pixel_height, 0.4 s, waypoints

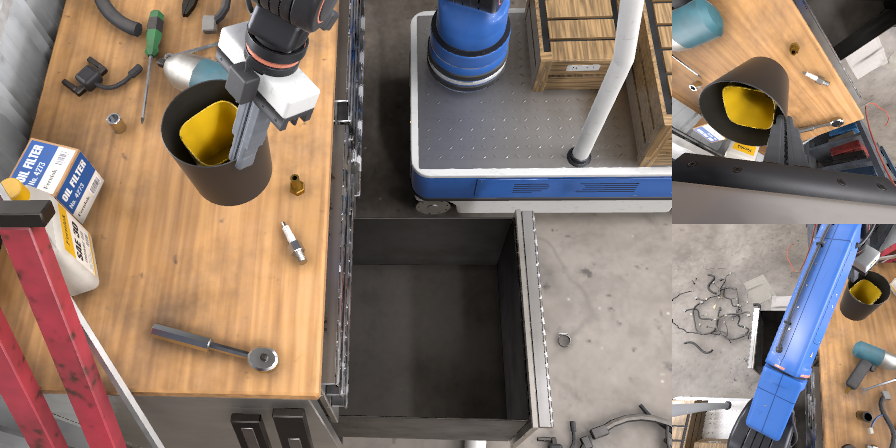R -189 771 464, -38 90 -21, 62 8 -78, 2. Camera 1658, -8 90 42, 100 8 0

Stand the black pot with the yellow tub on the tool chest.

R198168857500500500498
